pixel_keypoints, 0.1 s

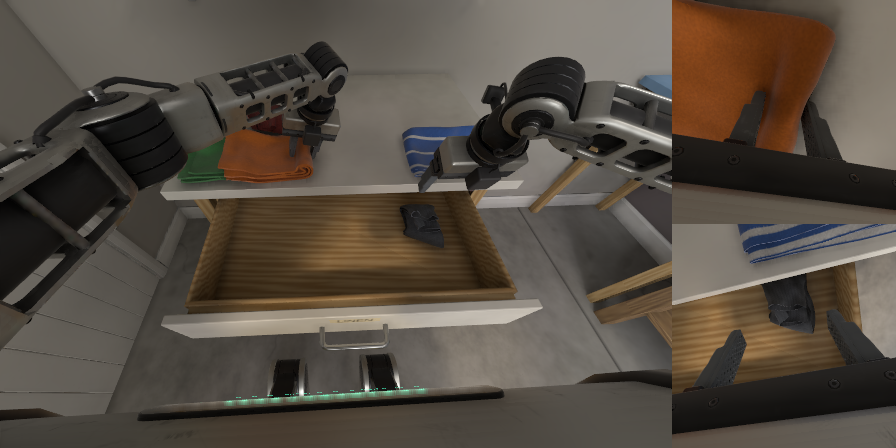R 213 -74 455, -1 27 96, 100 -4 2, 86. L -79 -173 573, -29 36 89, 95 1 31, 39. Base. Head -3 54. Camera 1187, 0 -58 -81

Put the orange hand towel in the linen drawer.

R650386500 L476335504475394501454389503 B500500500 E500500
